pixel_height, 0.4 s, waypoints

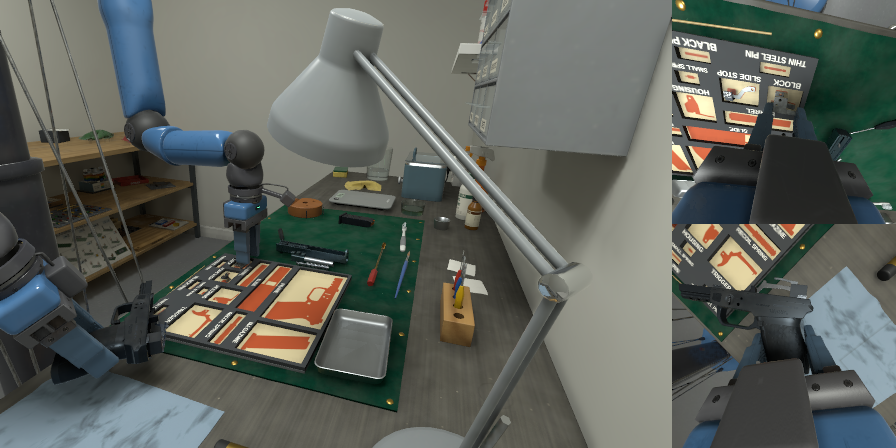R -278 309 368, 35 89 30, 65 0 -76, 55. L -173 340 721, 0 100 0, 28 0 96, 31. Base. Camera 374, 2 34 94, 100 -5 0

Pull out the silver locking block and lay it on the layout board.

R095346066500500500490 L247253034500499500515 B500500500
